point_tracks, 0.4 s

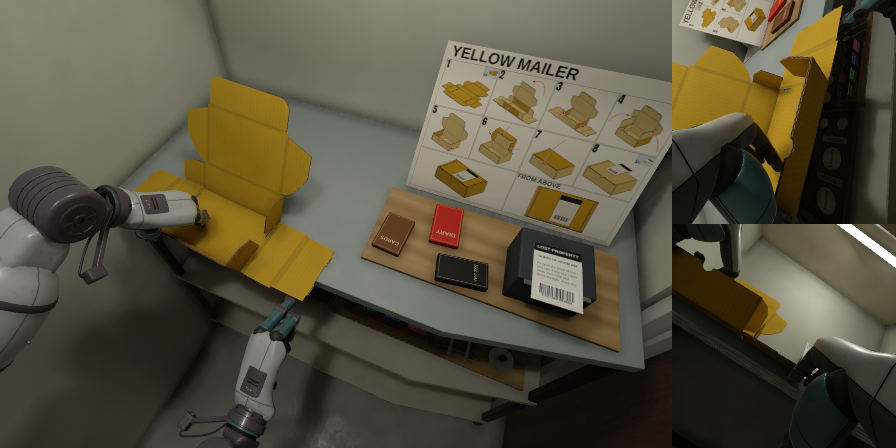R -92 197 687, 33 -27 90, 22 -91 -35, 75, tips 21 -7 153, 22 123 155, 8 55 93. L -322 8 713, -28 24 93, -87 34 -35, 42, tips 22 -15 153, 21 -101 155, 8 -54 93. Base. Camera 1463, -1 -59 -81
0: (255.5, 361.8, 0.579)
1: (284.3, 342.3, 0.704)
2: (292.5, 303.1, 0.670)
3: (0.021, -0.007, 0.153)
4: (0.022, 0.123, 0.155)
5: (0.008, 0.055, 0.093)
10: (167.2, 210.6, 0.601)
11: (161.3, 232.0, 0.702)
12: (192.7, 221.6, 0.724)
13: (0.022, -0.015, 0.153)
14: (0.021, -0.101, 0.155)
15: (0.008, -0.054, 0.093)
base: (0.000, 0.000, 0.000)

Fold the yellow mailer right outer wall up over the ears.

0: (254.4, 335.8, 0.530)
1: (280.0, 322.5, 0.656)
2: (290.6, 280.5, 0.631)
3: (0.021, -0.003, 0.153)
4: (0.022, 0.121, 0.155)
5: (0.008, 0.054, 0.093)
10: (170.3, 212.8, 0.610)
11: (162.0, 234.4, 0.709)
12: (193.6, 224.4, 0.732)
14: (0.023, -0.103, 0.155)
